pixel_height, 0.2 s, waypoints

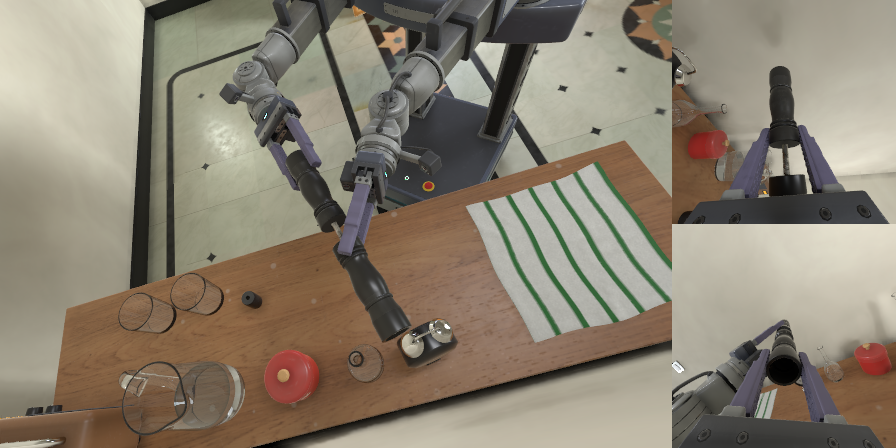R -136 428 300, 45 0 -89, -71 60 -36, 40. L -67 428 162, -29 0 -96, -1 -100 0, 40. Camera 723, -18 89 43, 98 20 0

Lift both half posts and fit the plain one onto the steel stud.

R303171295528501443490 L348249295500500500490
